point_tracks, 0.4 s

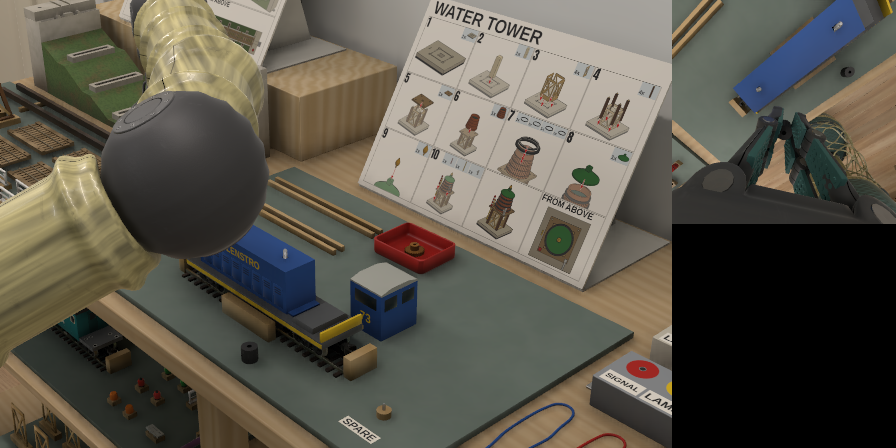R -179 -19 1319, 1 89 46, -21 45 -87, 14. Camera 734, -1 -89 -46
0: (175.9, 111.8, 1.263)
1: (187.8, 200.7, 1.333)
2: (178.3, 213.4, 1.304)

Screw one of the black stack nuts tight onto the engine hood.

0: (198.2, 84.3, 1.271)
1: (200.6, 177.2, 1.333)
2: (208.8, 183.1, 1.318)
